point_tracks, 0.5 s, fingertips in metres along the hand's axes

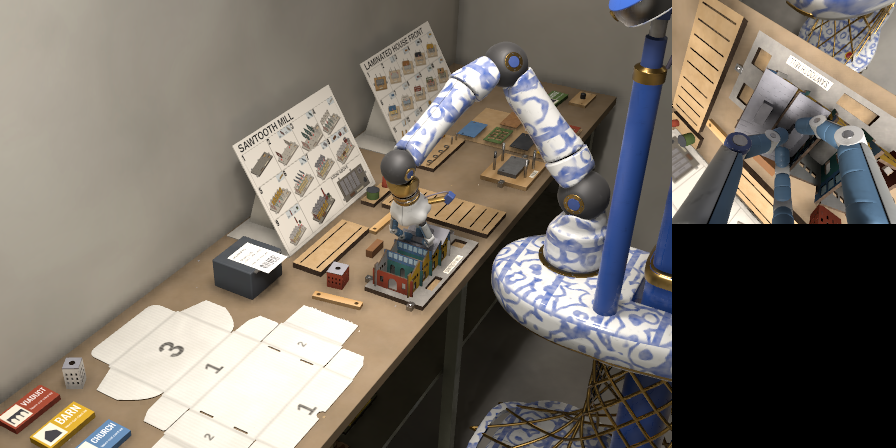R 191 25 2037, 24 57 78, -44 79 -44, 16, tips 0 -3 143, 22 11 145, -19 8 145. Base. Camera 1180, -1 -85 -53
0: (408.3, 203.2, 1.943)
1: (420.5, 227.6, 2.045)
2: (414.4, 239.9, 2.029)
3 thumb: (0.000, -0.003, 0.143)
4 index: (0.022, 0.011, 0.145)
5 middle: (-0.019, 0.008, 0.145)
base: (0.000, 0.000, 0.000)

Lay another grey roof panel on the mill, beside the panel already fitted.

0: (408.8, 201.6, 1.943)
1: (421.6, 225.0, 2.046)
2: (414.4, 239.6, 2.027)
3 thumb: (0.000, -0.006, 0.144)
4 index: (0.025, 0.013, 0.145)
5 middle: (-0.023, 0.011, 0.145)
